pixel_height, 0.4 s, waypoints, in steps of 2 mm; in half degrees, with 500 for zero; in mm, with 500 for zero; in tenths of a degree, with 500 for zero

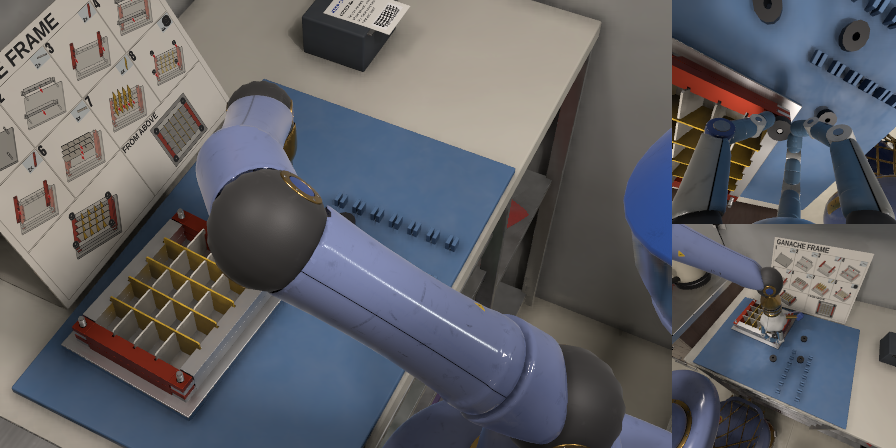R -91 1041 798, 2 100 1, 84 -1 -54, 19, tips 0 -20 145, 7 13 143, -4 17 143. Base. Camera 1912, -1 78 63, 100 2 0

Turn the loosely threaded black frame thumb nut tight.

R278253436500500500483t500518491i488484490m509480489 B500500500
